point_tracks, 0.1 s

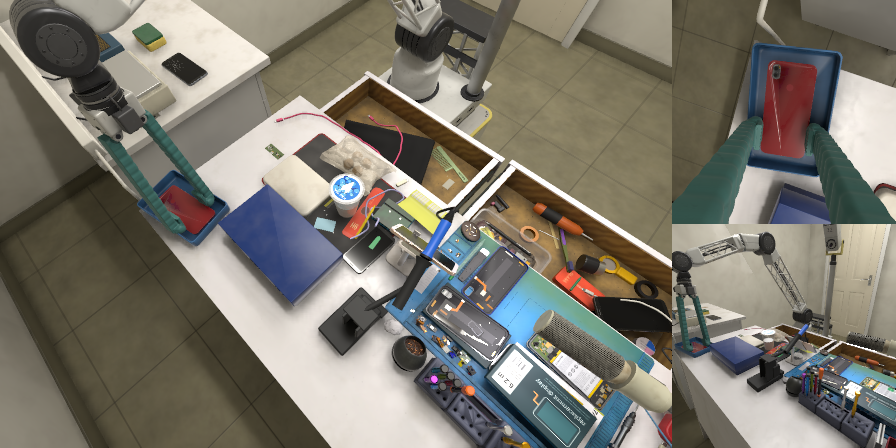R -360 -35 801, 10 57 82, 56 -71 43, 69. Camera 728, -4 -44 -90
0: (162.3, 174.8, 0.703)
1: (174.3, 221.5, 0.782)
2: (201.5, 196.3, 0.820)

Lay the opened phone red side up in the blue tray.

0: (161.6, 175.0, 0.702)
1: (175.0, 220.7, 0.783)
2: (200.6, 196.8, 0.818)
